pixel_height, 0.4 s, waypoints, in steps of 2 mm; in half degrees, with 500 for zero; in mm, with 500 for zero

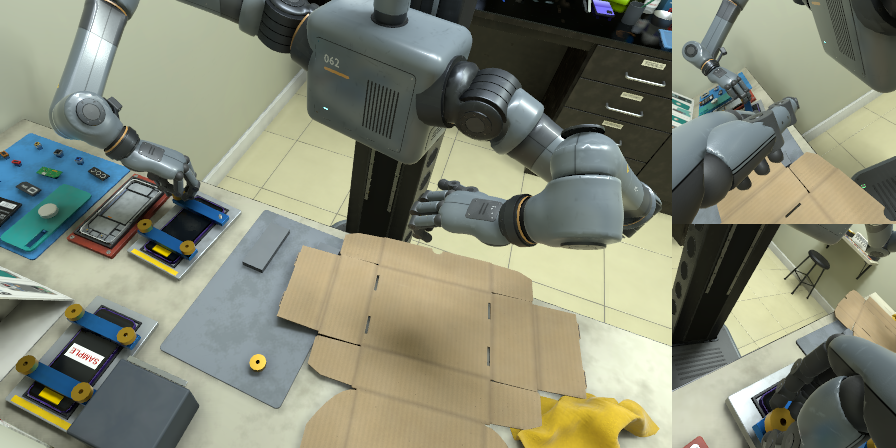R -291 642 605, 1 100 2, 100 -1 -1, 17, tips 17 29 123, 25 63 125, 6 63 124, -14 42 57. L 211 513 412, 2 97 23, 88 9 -47, 0, tips 67 -95 79, 27 -81 105, 6 -85 111, -16 -79 106. Camera 1516, 4 77 64, 100 -5 0

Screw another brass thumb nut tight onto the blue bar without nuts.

R178190436500601502485t500502500i500499500m500499500r500500500 L451233502500500500500t499500500i500500500m500500499r500501500
